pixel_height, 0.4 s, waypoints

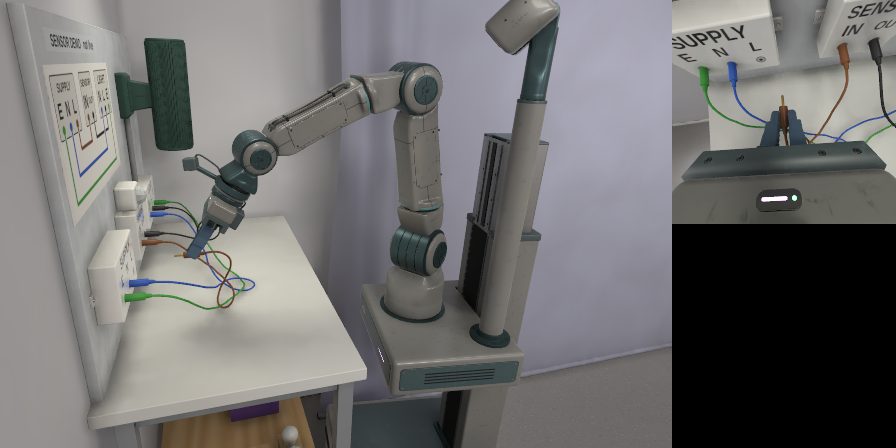R -264 346 766, -53 84 -13, -23 1 97, 12. Base. Camera 507, 1 35 94, 100 -3 0

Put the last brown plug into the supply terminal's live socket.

R168265144499493503489 B500500500
